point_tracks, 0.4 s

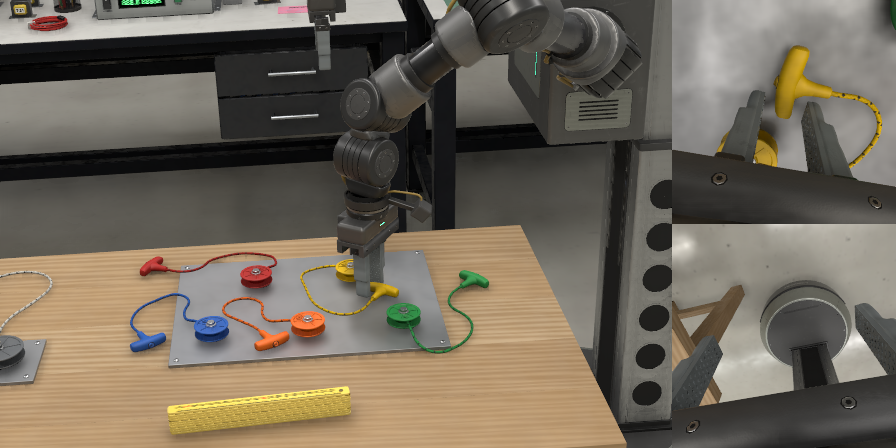R -24 -314 2056, 4 90 44, -6 -43 90, 110. L 53 91 1731, 4 90 43, -51 39 -77, 32. Camera 853, -4 -90 -44
0: (318.8, -12.6, 2.004)
1: (323.9, 62.9, 1.998)
2: (320.1, 41.9, 2.114)
10: (366.7, 211.5, 1.679)
11: (360.7, 289.1, 1.711)
12: (377.0, 274.5, 1.751)

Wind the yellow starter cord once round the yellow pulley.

0: (318.9, -12.7, 2.004)
1: (323.9, 62.9, 1.998)
2: (320.1, 41.9, 2.114)
10: (366.7, 211.4, 1.679)
11: (365.8, 284.4, 1.724)
12: (372.1, 278.8, 1.739)
